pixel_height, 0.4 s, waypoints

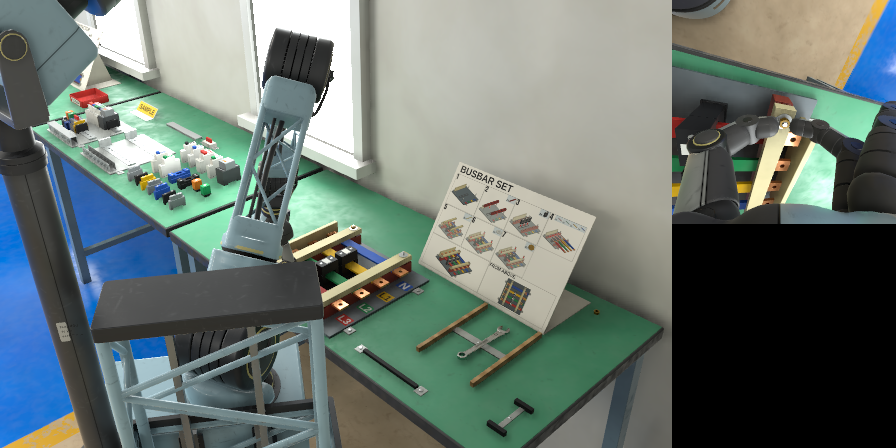R -216 995 1541, -16 98 12, -79 -20 57, 12, tips 0 -19 157, 30 123 159, 0 17 160, -30 124 157. Base. Camera 1066, -2 49 87, 100 4 0

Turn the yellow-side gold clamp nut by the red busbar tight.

R267265071500414501490t500505500i500502498m500495500r500500500 B500500500
